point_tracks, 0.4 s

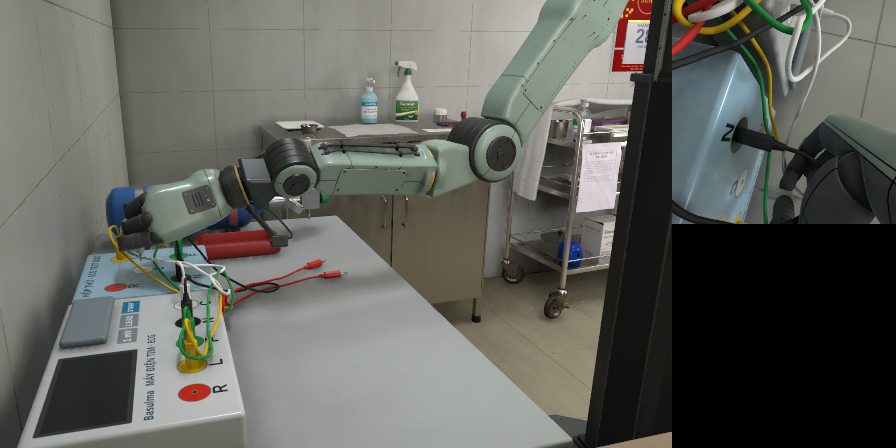R -305 24 892, -79 28 55, -52 19 -84, 0, tips 22 42 129, 25 67 131, 8 54 75, -14 52 67. Base. Camera 385, 0 -96 -29
0: (185.1, 215.8, 0.826)
1: (139.1, 237.2, 0.900)
2: (128.5, 240.0, 0.884)
3: (0.022, 0.042, 0.129)
4: (0.025, 0.067, 0.131)
5: (0.008, 0.054, 0.075)
6: (-0.014, 0.052, 0.067)
base: (0.000, 0.000, 0.000)

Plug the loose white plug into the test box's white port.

0: (184.9, 216.9, 0.826)
1: (139.0, 238.2, 0.901)
2: (128.4, 241.0, 0.884)
3: (0.023, 0.051, 0.125)
4: (0.026, 0.057, 0.126)
